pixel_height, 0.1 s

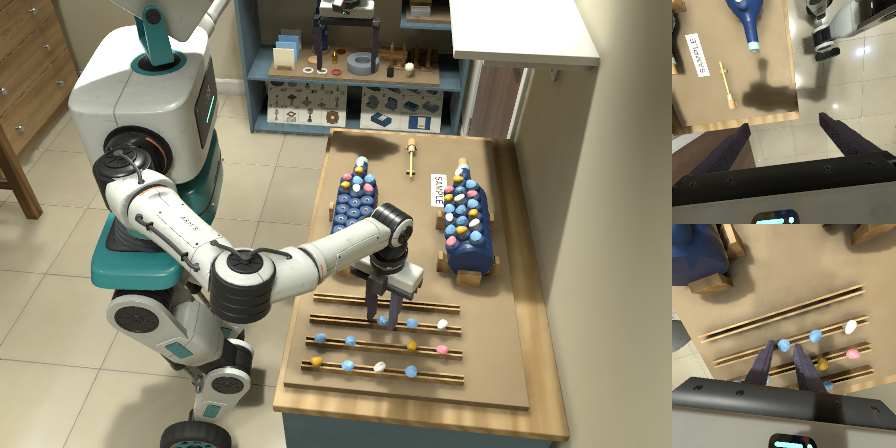R 92 933 697, 0 100 0, 85 0 -53, 36. L 26 735 1360, 0 100 0, -99 0 11, 128. Base. Camera 988, 0 69 72, 100 0 0

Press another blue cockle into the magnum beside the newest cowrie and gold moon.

R381318051500500500500 L345065253 B500500500
